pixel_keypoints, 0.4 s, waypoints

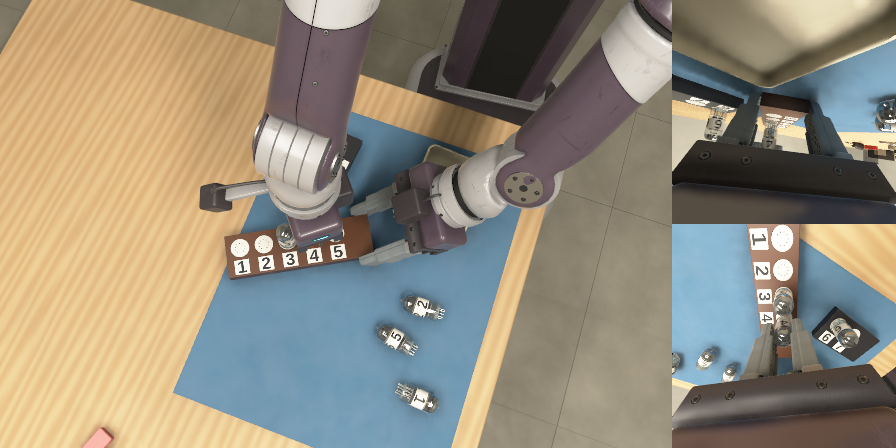R -31 2 717, 0 29 96, -32 -91 27, 21. L 41 13 763, -69 31 66, 16 95 -27, 54. Camera 756, -1 -28 -96

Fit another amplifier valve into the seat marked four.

R469453516476515517471492509 L609466501536550502528478498
